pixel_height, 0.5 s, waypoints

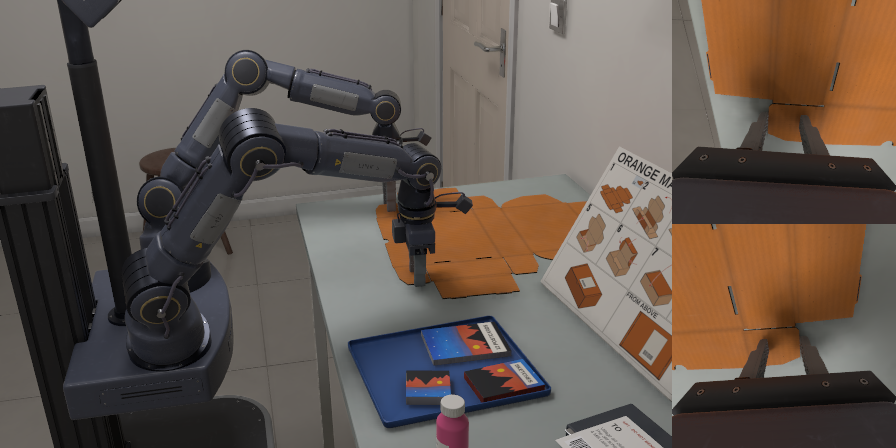R 114 719 1330, -1 100 7, 9 7 -99, 41. L 83 719 1675, 1 100 -8, 10 -8 -99, 41. Base. Camera 733, -2 42 91, 100 6 0

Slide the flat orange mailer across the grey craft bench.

R415266024492500499499 L388199023508501500499 B500500500
